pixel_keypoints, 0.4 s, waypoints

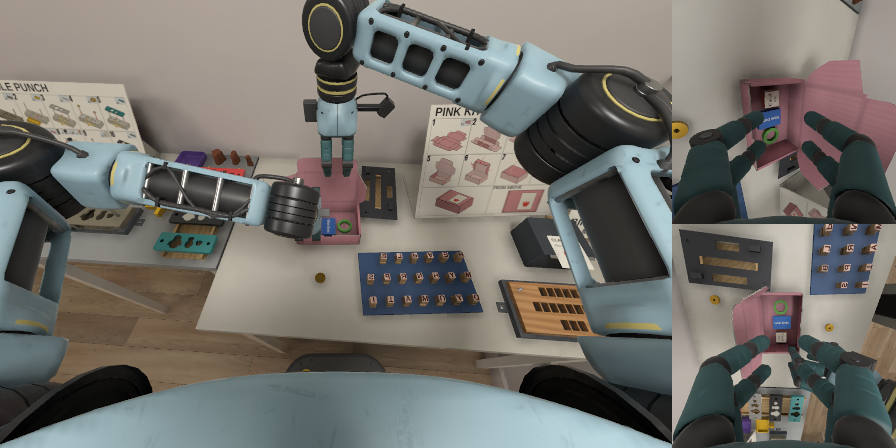R 2 -123 464, 0 57 82, 1 82 -57, 29, tips 19 -22 131, 19 23 131, -19 23 131, -19 -23 131. L -61 -22 535, -1 -2 100, -1 -100 -2, 41, tips 19 28 131, 19 -29 131, -19 -28 131, -19 29 131. Base. Head 0 56. Camera 566, 0 -56 -83

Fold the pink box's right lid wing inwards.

R486298599489372581488397580i500500500m500500500r500500500 L466482502472463501473506501t500500500i500500500m500500500r500500500 E500499
